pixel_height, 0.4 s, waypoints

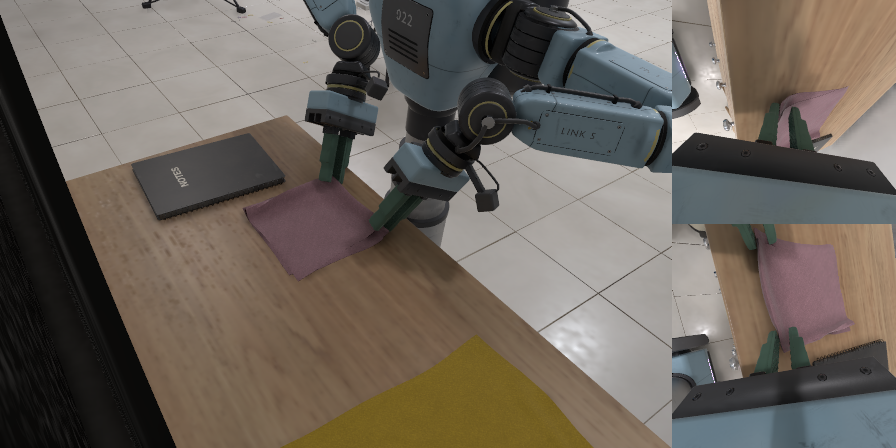R 9 518 716, -15 79 -59, -72 -50 -48, 15. L 85 519 608, -54 84 -6, -72 -50 -48, 15. Camera 545, 2 65 76, 100 -3 0

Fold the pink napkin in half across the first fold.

R338171028524500462500 L389217027524500463500
